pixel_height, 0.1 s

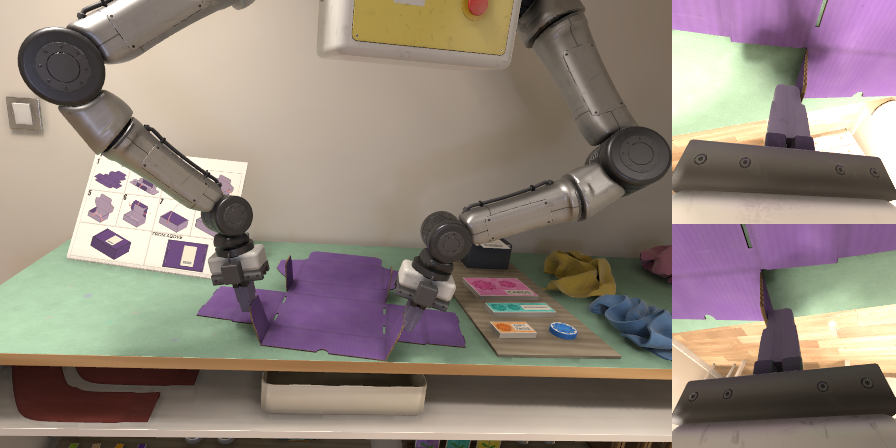R 163 401 744, -24 97 3, 96 24 -11, 0. L -138 401 779, 24 97 -2, 96 -24 -11, 0. Base. Camera 466, 2 29 96, 100 -7 0

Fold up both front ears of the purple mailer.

R390317066501500502501 L264302066500500498500 B500500500
